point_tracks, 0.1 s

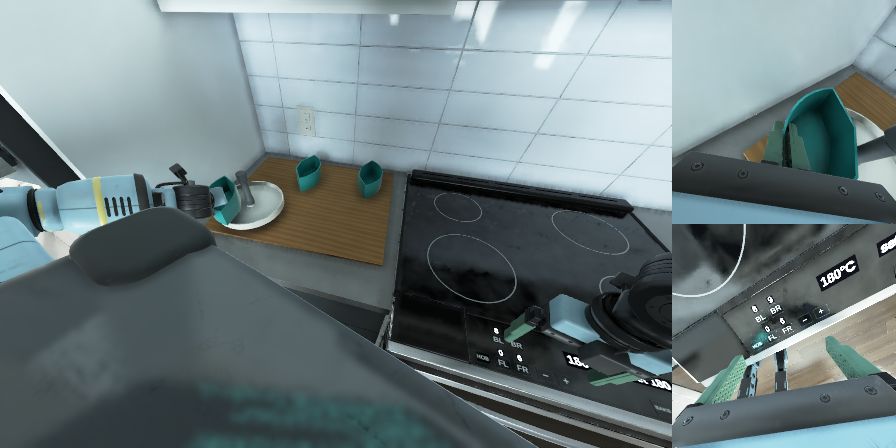R 364 220 379, 0 71 71, 85 37 -37, 110. L -389 -73 681, -37 -12 92, 89 -32 32, 6. Base. Head 32 45. Camera 1438, 0 -71 -71
0: (612.9, 326.2, 0.294)
1: (506.9, 331.8, 0.403)
2: (600.1, 377.5, 0.354)
10: (199.8, 200.1, 0.571)
11: (211.7, 197.9, 0.685)
12: (202.5, 200.4, 0.677)
base: (0.000, 0.000, 0.000)
head: (0.557, 0.785)

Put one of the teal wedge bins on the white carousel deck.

0: (612.9, 325.8, 0.294)
1: (506.9, 331.5, 0.403)
2: (600.2, 377.2, 0.354)
10: (200.6, 201.0, 0.573)
11: (215.2, 197.9, 0.691)
12: (199.7, 201.9, 0.676)
head: (0.556, 0.784)
